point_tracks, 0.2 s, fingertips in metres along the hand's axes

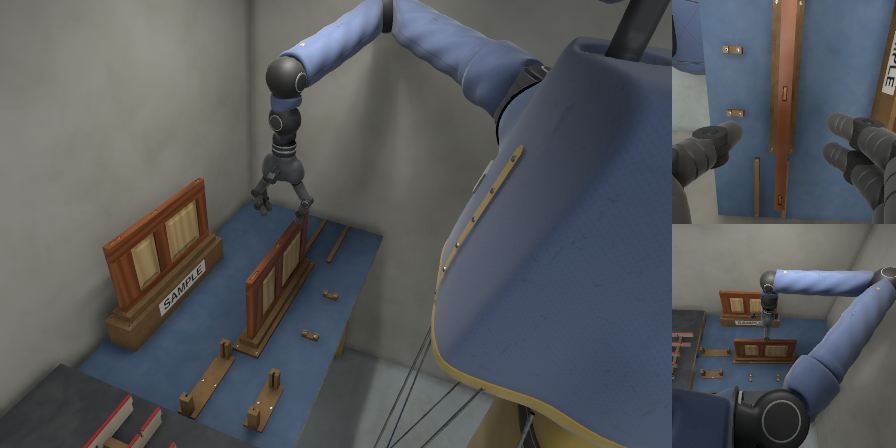R -147 -33 1094, -10 81 57, -94 -27 22, 75, tips 0 -49 176, 15 48 178, -15 48 178. Base. Camera 972, 11 -81 -58
0: (282.4, 172.1, 1.025)
1: (297.1, 215.6, 1.083)
2: (265.6, 206.4, 1.104)
3 thumb: (0.000, -0.049, 0.176)
4 index: (0.015, 0.048, 0.178)
5 middle: (-0.015, 0.048, 0.178)
base: (0.000, 0.000, 0.000)

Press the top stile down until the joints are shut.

done
